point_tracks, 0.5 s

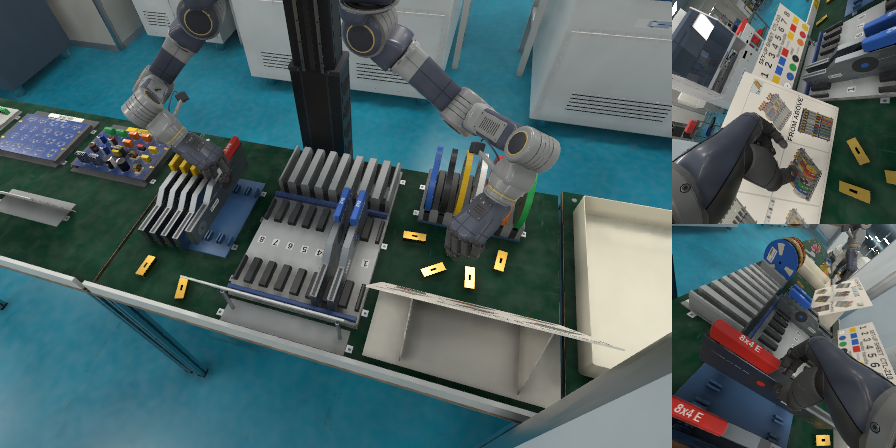R -313 -130 1055, 7 59 80, 95 20 -23, 13, tips 15 33 124, 24 60 125, 5 60 126, -10 42 56, -22 41 51. L 265 54 823, 15 70 70, 88 -42 23, 17, tips 15 -24 124, 15 -69 125, 6 -43 74, -10 -40 66, -22 -39 60. Base. Camera 1716, -7 -59 -80
0: (201.4, 139.4, 0.959)
1: (211.2, 172.8, 1.059)
2: (222.1, 175.0, 1.051)
3: (0.015, 0.033, 0.124)
4: (0.024, 0.060, 0.125)
5: (0.005, 0.060, 0.126)
6: (-0.010, 0.042, 0.056)
7: (-0.022, 0.041, 0.051)
10: (468.4, 206.9, 0.740)
11: (470.6, 245.2, 0.828)
12: (456.0, 253.1, 0.819)
13: (0.015, -0.024, 0.124)
14: (0.015, -0.069, 0.125)
15: (0.006, -0.043, 0.074)
16: (-0.010, -0.040, 0.066)
17: (-0.022, -0.039, 0.060)
base: (0.000, 0.000, 0.000)

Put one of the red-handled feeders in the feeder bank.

0: (242.1, 154.3, 0.919)
1: (250.6, 188.1, 1.018)
2: (257.7, 189.5, 1.013)
3: (0.018, 0.055, 0.115)
4: (0.022, 0.048, 0.121)
5: (0.005, 0.049, 0.120)
6: (-0.010, 0.044, 0.055)
7: (-0.021, 0.041, 0.051)
10: (468.7, 207.4, 0.740)
11: (470.9, 245.6, 0.828)
12: (456.2, 253.5, 0.820)
15: (0.006, -0.043, 0.073)
17: (-0.021, -0.040, 0.059)
